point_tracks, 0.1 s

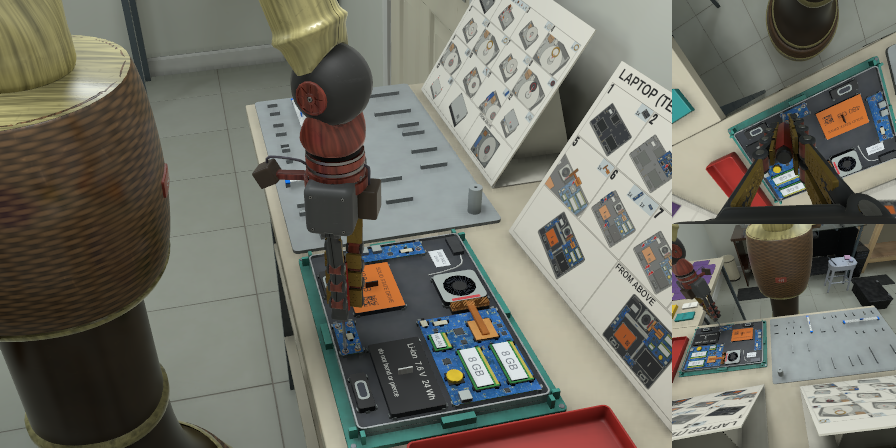R 8 90 905, 4 83 56, 22 -55 80, 16. Camera 1539, -5 -83 -56
0: (337.1, 214.2, 0.838)
1: (338.0, 306.8, 0.890)
2: (344.4, 288.1, 0.919)

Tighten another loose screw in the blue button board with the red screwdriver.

0: (337.0, 214.5, 0.837)
1: (341.1, 303.1, 0.896)
2: (340.9, 292.5, 0.912)
